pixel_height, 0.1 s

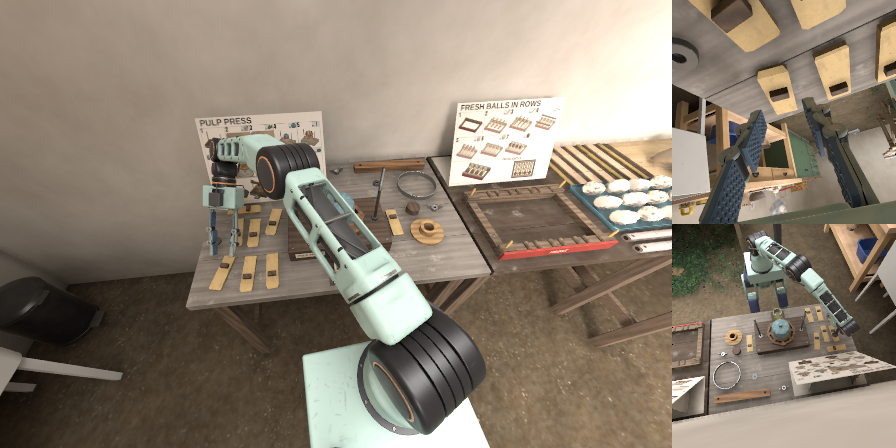R -333 604 395, -7 72 -69, 99 0 -11, 46. Base. Camera 668, 0 78 63, 100 0 0

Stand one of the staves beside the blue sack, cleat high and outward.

R222248062500501500500
